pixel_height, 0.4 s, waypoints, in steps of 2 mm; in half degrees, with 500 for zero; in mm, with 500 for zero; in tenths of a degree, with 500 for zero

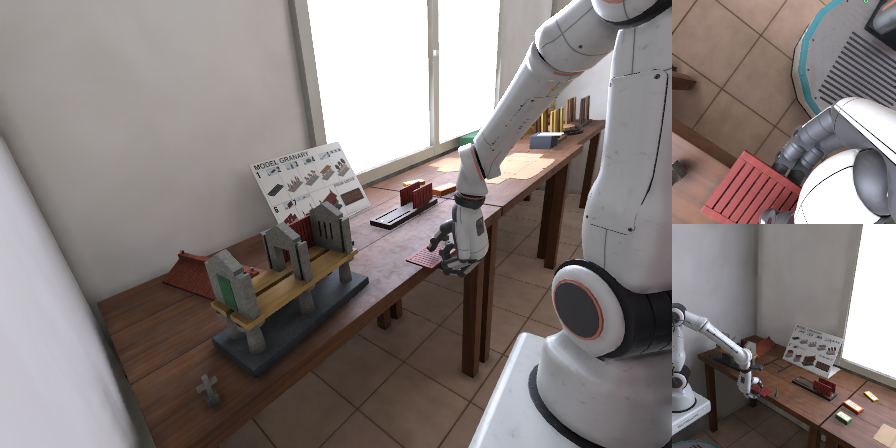R 225 443 776, -52 65 56, 44 76 -47, 30, tips 21 41 177, 33 92 178, 9 93 178, -14 57 94, -30 56 85. Base. Camera 1255, -5 38 92, 99 13 0

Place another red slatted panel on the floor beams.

R435240425500500500499t500500500i500501500m500500500r500500500l500500500
